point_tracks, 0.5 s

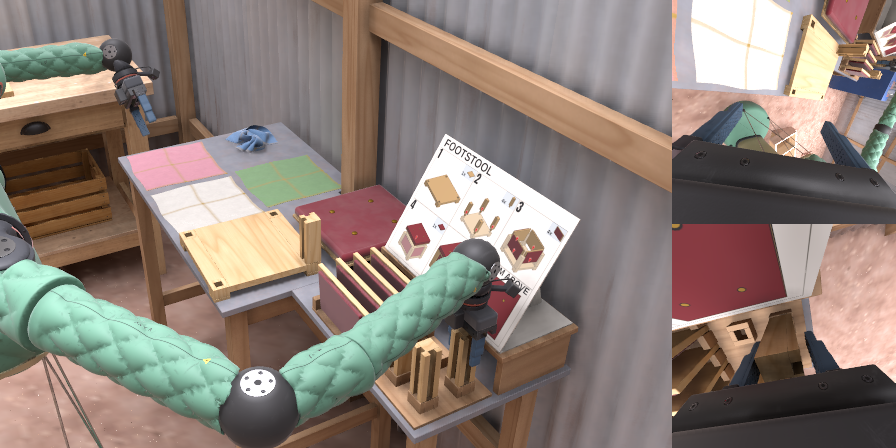R 252 246 1475, 0 85 53, 48 47 -74, 56. L -507 -268 2028, 43 90 -1, 37 -19 -91, 110. Base. Camera 1103, 1 -85 -53
0: (469.5, 300.0, 1.411)
1: (451.7, 337.2, 1.503)
2: (475.4, 360.3, 1.446)
10: (128.0, 83.5, 2.030)
11: (150.4, 116.1, 1.969)
12: (143.4, 130.9, 2.087)
base: (0.000, 0.000, 0.000)

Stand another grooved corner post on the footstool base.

0: (470.1, 298.3, 1.410)
1: (453.5, 336.4, 1.500)
2: (474.6, 357.1, 1.450)
